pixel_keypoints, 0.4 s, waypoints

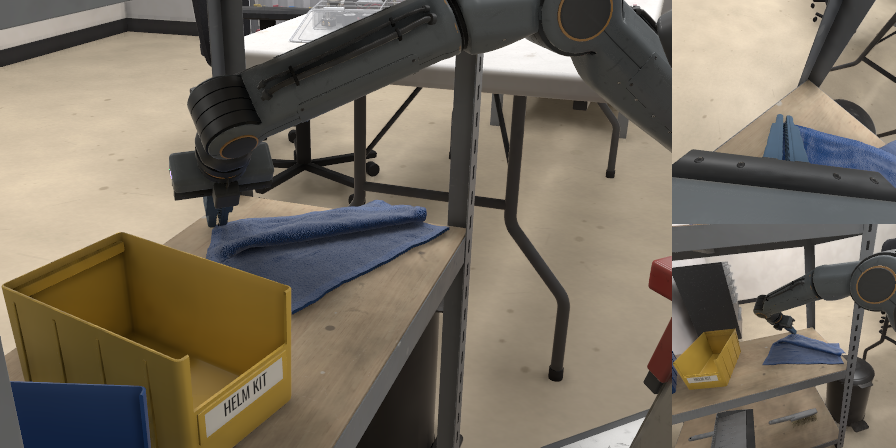R -175 -12 1164, -18 41 89, 95 -15 26, 5. Camera 1039, -1 -92 -40

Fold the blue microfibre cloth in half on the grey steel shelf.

R386428499374486500388483499
